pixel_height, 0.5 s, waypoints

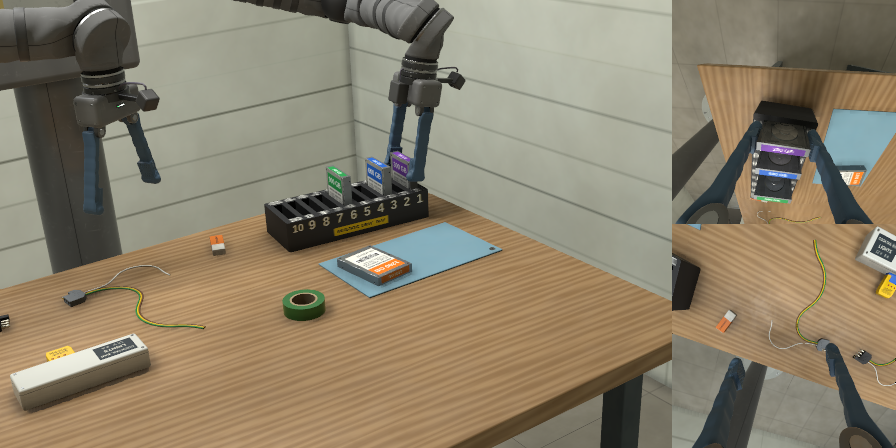R -366 478 1313, 0 100 0, -45 0 -89, 124. L 86 544 1530, -19 98 -9, 42 0 -91, 69. Camera 629, -3 39 92, 100 7 0

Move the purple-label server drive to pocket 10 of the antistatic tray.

R122190151 L396108192500500500485
